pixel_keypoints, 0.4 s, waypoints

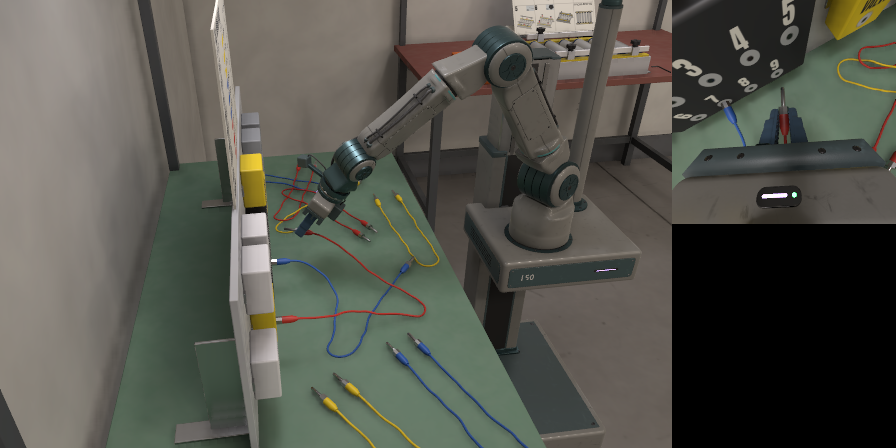R -76 11 1358, -52 64 57, 29 -49 82, 13. Base. Camera 821, -2 -85 -52

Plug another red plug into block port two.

R492450437463520426462512420 B500500500
